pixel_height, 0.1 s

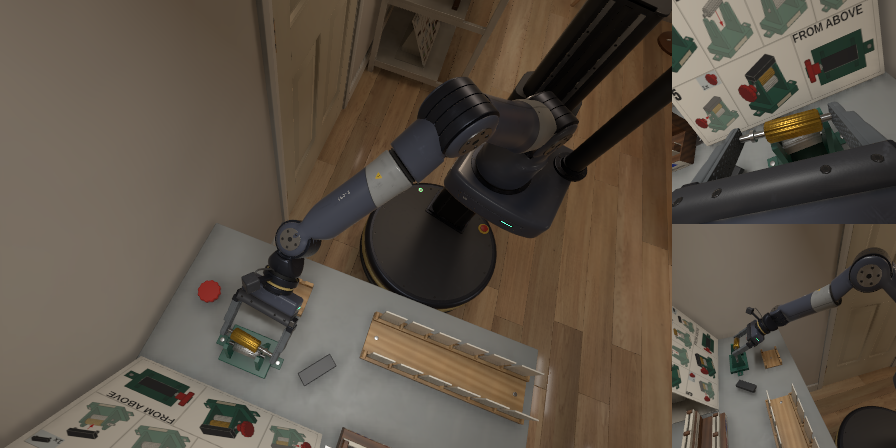R -102 736 76, -39 51 -77, -88 4 47, 100. Camera 859, 8 91 41, 100 -9 0

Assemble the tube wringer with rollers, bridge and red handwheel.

R246345119499489505490
